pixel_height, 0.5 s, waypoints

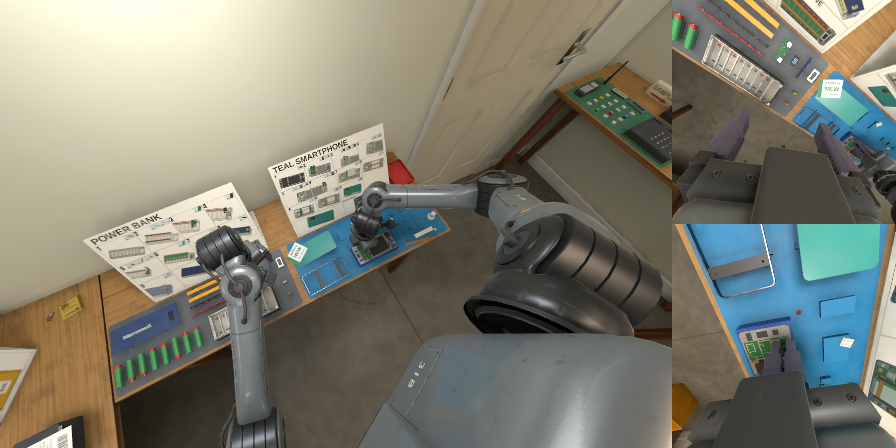R 91 857 297, 0 100 0, -45 0 89, 8. L -219 660 151, 0 100 0, 62 0 79, 94. Base. Head -52 66. Camera 902, 0 91 41, 100 0 0

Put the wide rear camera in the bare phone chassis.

R360245036500500500506 L253272241 B500500500
